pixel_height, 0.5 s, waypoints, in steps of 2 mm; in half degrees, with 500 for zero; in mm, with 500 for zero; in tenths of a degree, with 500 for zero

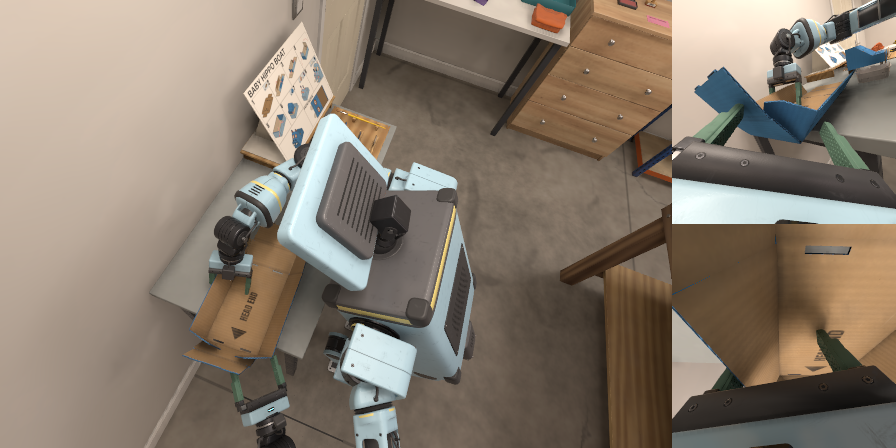R -198 999 325, -10 90 -43, 100 8 -5, 87. L -98 964 105, -35 -11 93, 77 53 35, 107. Base. Camera 1881, 10 87 49, 99 -12 0

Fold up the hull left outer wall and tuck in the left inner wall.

R235289433502500503472 L249350469481513527471
